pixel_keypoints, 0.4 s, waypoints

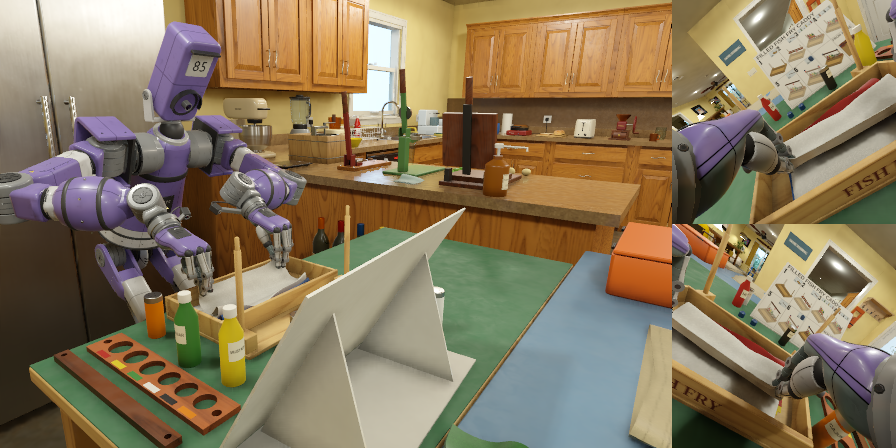R -270 130 905, 23 97 8, 75 -13 -64, 0, tips 14 41 126, 25 49 125, 7 51 127, -10 43 56. L -136 91 1062, 23 97 8, -76 13 64, 0, tips 15 -41 126, 24 -50 126, 8 -49 127, -10 -43 56. Base. Camera 424, 1 -97 -26

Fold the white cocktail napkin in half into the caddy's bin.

R353509500362594508374593491t500484499i500518501m499516498r500499509 L431482500437556507449553493t500515498i500483501m498482498r500504509 B500500500
